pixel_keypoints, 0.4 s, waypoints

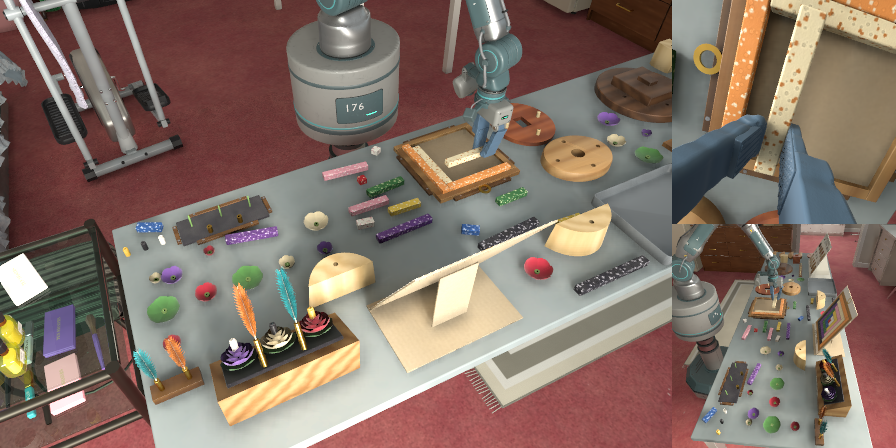R 362 -193 1267, 5 69 72, -42 -64 64, 18. Base. Camera 860, -5 -68 -73

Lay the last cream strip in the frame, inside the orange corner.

R651324501647390503640380499 B500500500
